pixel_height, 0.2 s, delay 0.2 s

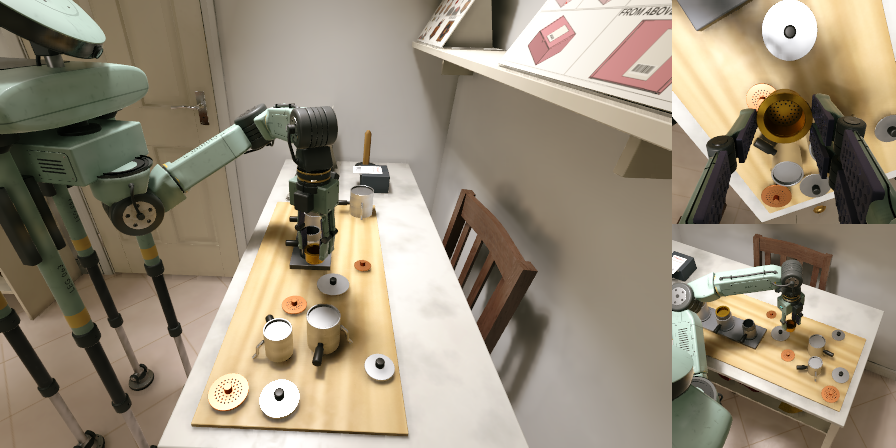R -34 405 587, 0 100 -1, 88 -1 -48, 46. Base. Camera 584, 1 52 86, 100 -3 0

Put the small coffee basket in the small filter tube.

R312221176501500501491 B500500500
